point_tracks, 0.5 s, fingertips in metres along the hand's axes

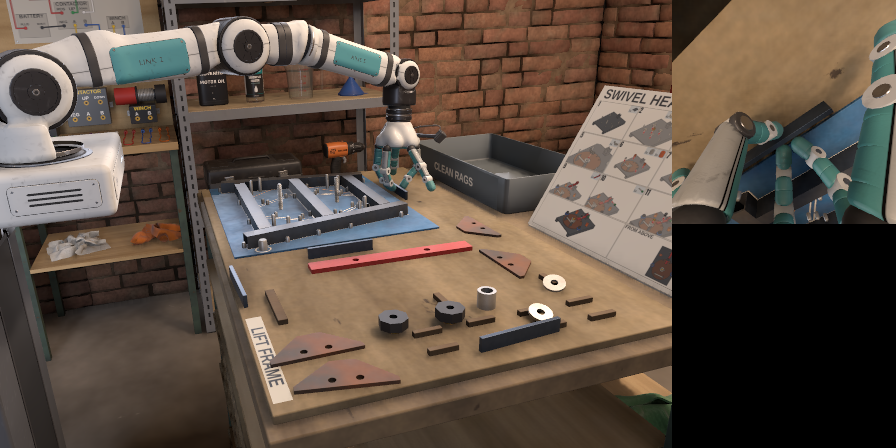R 143 -93 1337, -1 97 25, -96 6 -27, 16, tips 0 -15 144, 112 -36 130, 9 13 145, -9 12 145, -112 -36 130. Base. Camera 394, -4 -94 -33
0: (397.1, 132.7, 1.308)
1: (402.3, 183.5, 1.342)
2: (388.4, 184.1, 1.333)
3 thumb: (0.000, -0.015, 0.144)
4 index: (0.112, -0.036, 0.130)
5 middle: (0.009, 0.013, 0.145)
6 ring: (-0.009, 0.012, 0.145)
7 little: (-0.112, -0.036, 0.130)
base: (0.000, 0.000, 0.000)

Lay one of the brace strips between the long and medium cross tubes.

0: (396.9, 132.8, 1.308)
1: (400.6, 183.7, 1.342)
2: (389.6, 184.2, 1.334)
3 thumb: (0.000, -0.011, 0.146)
4 index: (0.112, -0.037, 0.129)
5 middle: (0.007, 0.010, 0.147)
6 ring: (-0.007, 0.009, 0.147)
7 little: (-0.113, -0.037, 0.129)
